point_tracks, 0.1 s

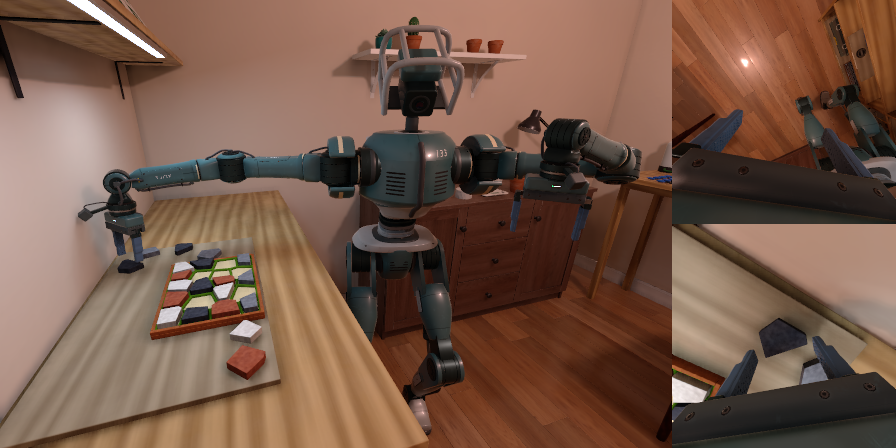R -590 86 933, -3 95 30, -87 -17 46, 77. L 469 13 735, 1 93 36, -90 -15 41, 110. Base. Camera 462, -1 -93 -36
0: (122.1, 212.7, 0.897)
1: (138.8, 256.9, 0.910)
2: (119.3, 249.5, 0.955)
10: (555.4, 176.5, 0.692)
11: (510.4, 224.4, 0.762)
12: (577.2, 233.6, 0.709)
base: (0.000, 0.000, 0.000)

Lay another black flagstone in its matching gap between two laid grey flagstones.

0: (122.1, 213.7, 0.897)
1: (138.6, 257.9, 0.911)
2: (119.2, 250.4, 0.955)
10: (555.3, 176.5, 0.692)
11: (510.3, 224.4, 0.762)
12: (577.1, 233.6, 0.709)
